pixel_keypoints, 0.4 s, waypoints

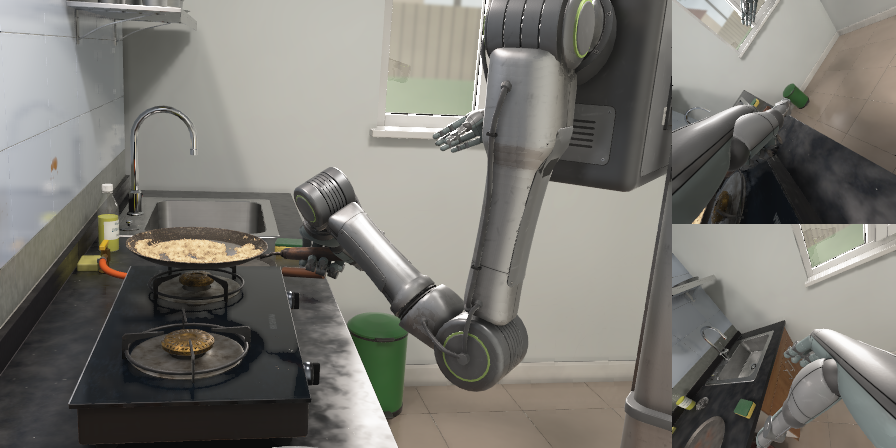R 291 -229 1854, -87 49 3, -6 -17 98, 114, tips 18 -13 147, 25 124 148, 5 125 149, -15 125 145, -33 123 122. L -25 124 1261, -24 90 36, -24 31 -92, 0, tips 71 -117 94, 27 -62 90, 6 -56 82, -14 -53 84, -32 -64 102. Camera 550, 5 -97 -24

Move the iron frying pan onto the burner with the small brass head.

R645339500612373500601370500 L499526529479611531482604530t506503501i500501498m500499498r500500498l497502493
